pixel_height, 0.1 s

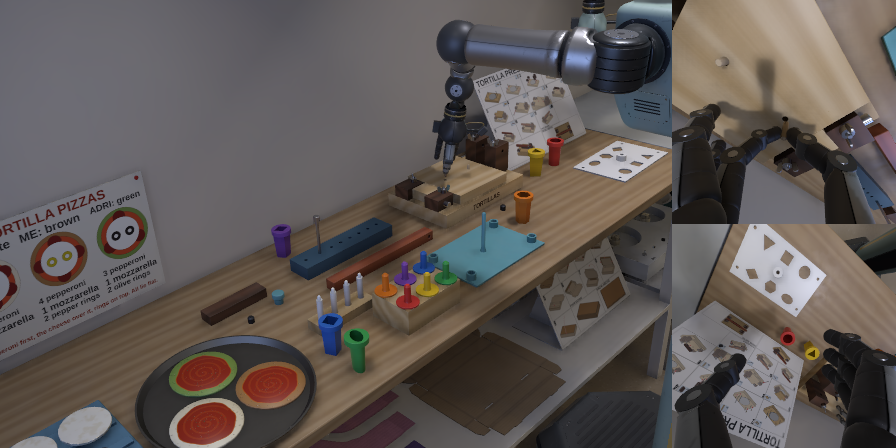R 693 629 2080, 0 100 0, -14 0 -99, 90, tips 0 -54 145, 23 53 146, 0 53 146, -23 53 147. L 248 834 1868, -15 99 2, -9 1 -100, 3, tips 0 11 144, 23 -78 145, 0 -9 147, -23 -77 145. Base. Camera 949, -4 47 88, 100 8 0

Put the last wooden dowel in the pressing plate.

R587061320t500500500i500501500m500500500r500500500 L445168109507500499497t500494497i500499500m500510496r500500500 B500500500
